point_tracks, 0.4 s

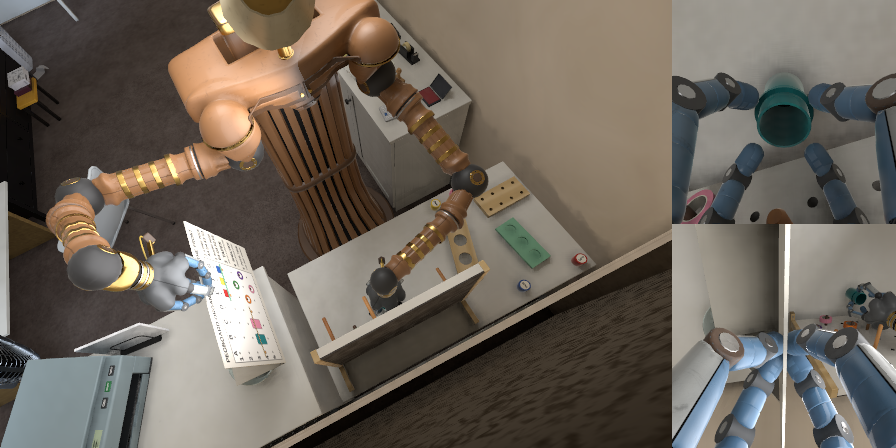R -336 161 868, 35 29 89, 89 18 -41, 3, tips 0 -11 178, 12 0 178, 1 12 178, -11 -1 178. L 189 283 1270, 16 40 90, 65 -73 20, 65, tips 0 43 179, 43 0 179, 0 -43 179, -43 0 179. Base. Camera 2141, -17 -40 -90
0: (165.5, 279.6, 0.761)
1: (199.6, 285.4, 0.873)
2: (206.2, 287.7, 0.863)
3: (0.000, -0.011, 0.178)
4: (0.012, 0.000, 0.178)
5: (0.001, 0.012, 0.178)
6: (-0.011, -0.001, 0.178)
10: (384.7, 292.0, 1.161)
11: (392.9, 290.2, 1.278)
12: (378.5, 308.0, 1.261)
13: (0.000, 0.043, 0.179)
14: (0.043, 0.000, 0.179)
15: (0.000, -0.043, 0.179)
16: (-0.043, 0.000, 0.179)
base: (0.000, 0.000, 0.000)

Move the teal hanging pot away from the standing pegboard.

0: (165.3, 279.2, 0.760)
1: (199.9, 285.2, 0.871)
2: (205.7, 287.2, 0.863)
3: (0.000, 0.004, 0.168)
4: (-0.007, -0.011, 0.166)
5: (-0.009, -0.007, 0.167)
6: (0.011, 0.005, 0.164)
10: (384.8, 292.7, 1.172)
11: (391.9, 292.3, 1.288)
12: (379.9, 307.2, 1.273)
13: (0.000, 0.035, 0.179)
14: (0.034, 0.000, 0.179)
15: (0.000, -0.035, 0.179)
16: (-0.036, 0.000, 0.179)
